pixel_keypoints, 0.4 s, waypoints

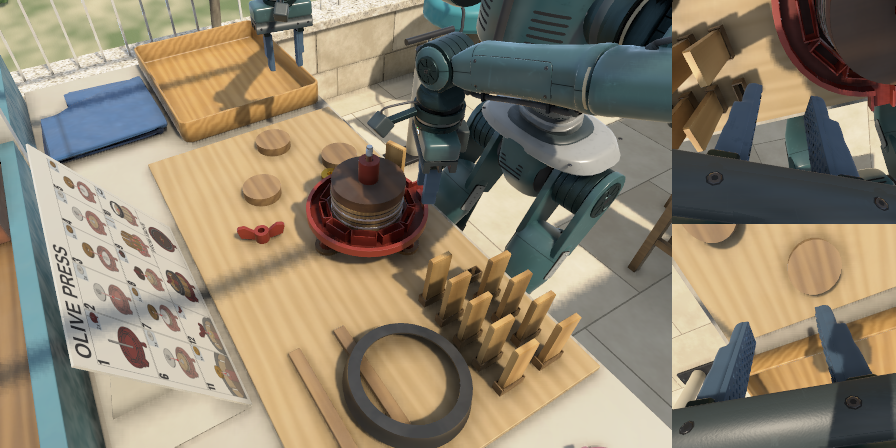R -103 -333 988, 1 70 71, -94 26 -24, 47. L 142 -58 757, 2 70 71, -3 -71 70, 34. Base. Camera 694, -1 -70 -71

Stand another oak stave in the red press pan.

R443167500464252500433261500 L618443463594515465617549469 B500500500
